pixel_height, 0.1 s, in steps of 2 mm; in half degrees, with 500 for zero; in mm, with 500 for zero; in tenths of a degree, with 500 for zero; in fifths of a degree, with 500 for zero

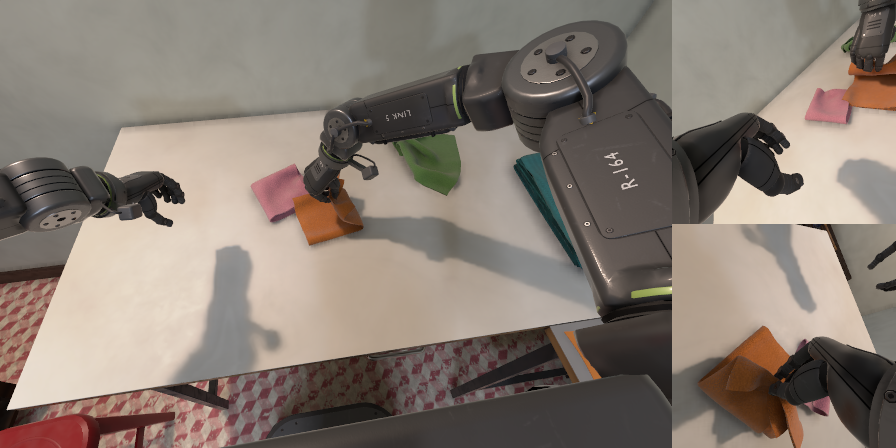R -13 519 447, 25 92 30, -88 34 -32, 0, tips 15 31 105, 18 46 106, 2 41 106, -11 39 103, -23 40 92. L -298 445 349, 15 99 7, -11 8 -99, 36, tips 13 -15 104, 17 -64 106, 3 -63 105, -11 -63 102, -23 -66 92. Base. Head -9 54. Camera 1397, 0 81 58, 100 0 0

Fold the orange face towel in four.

R318203431507499485500t501532483i498480491m502489494r500501500l500501500 L172209476500500500501t499500500i500500499m500499500r500500500l500501499 B500500500
